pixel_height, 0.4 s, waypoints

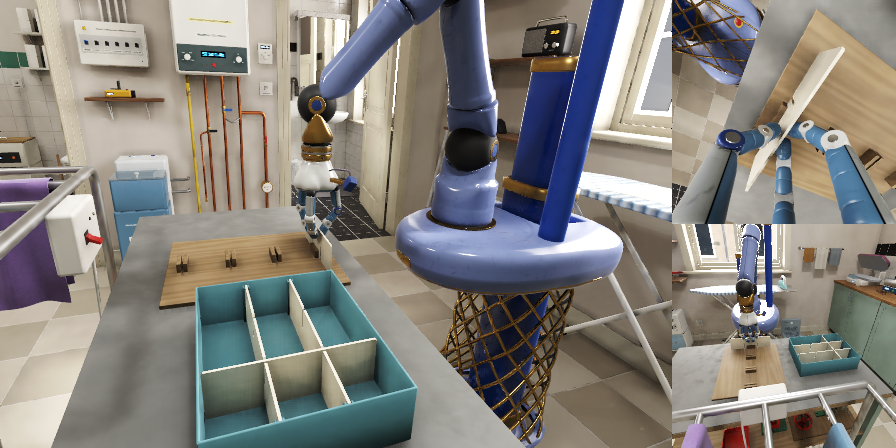R -33 288 748, 1 100 -1, -95 0 -30, 9, tips 0 -13 147, 11 6 147, -11 6 147. Base. Camera 353, 1 34 94, 100 -3 0

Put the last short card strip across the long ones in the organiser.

R315228065500500500493t500502500i497498499m506497500 B500500500
